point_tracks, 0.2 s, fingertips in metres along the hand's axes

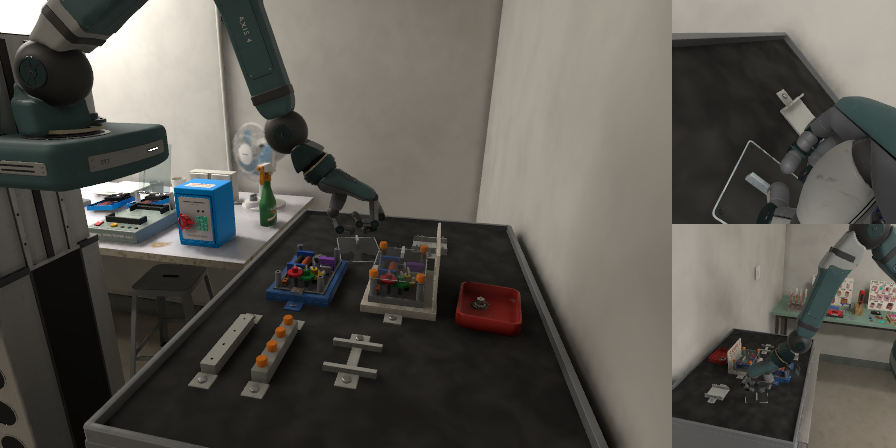R 43 23 819, 8 95 30, 100 -7 -5, 4, tips 18 33 106, 18 61 108, 6 43 74. Base. Camera 315, 1 -94 -33
0: (353.4, 173.3, 0.783)
1: (351.5, 235.5, 0.820)
2: (364.0, 234.7, 0.818)
3 thumb: (0.018, 0.033, 0.106)
4 index: (0.018, 0.061, 0.108)
5 middle: (0.006, 0.043, 0.074)
base: (0.000, 0.000, 0.000)

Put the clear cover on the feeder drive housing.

0: (353.3, 178.6, 0.787)
1: (351.4, 240.4, 0.823)
2: (363.9, 239.6, 0.822)
5 middle: (0.006, 0.044, 0.073)
